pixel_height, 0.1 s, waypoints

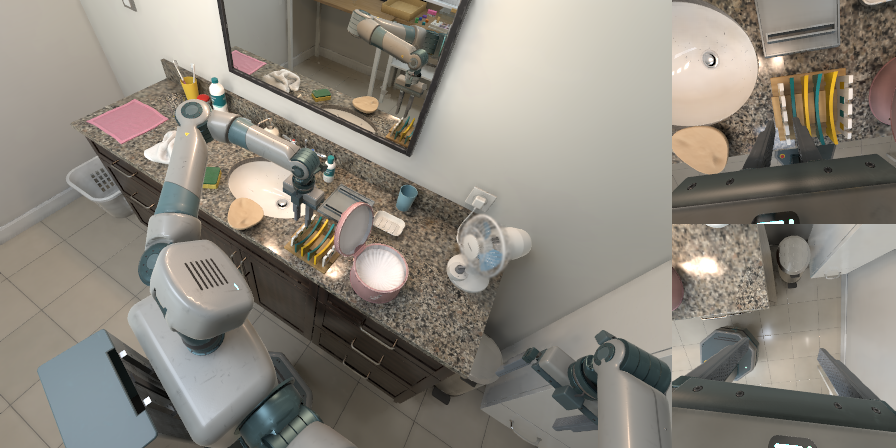R 502 731 113, 0 100 0, 67 0 -74, 128. L -26 877 673, 0 100 0, 84 0 -54, 33. Base. Camera 984, 8 80 60, 99 -10 0

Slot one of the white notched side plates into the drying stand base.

R529396253500500500500 L302220096500500501497 B500500500
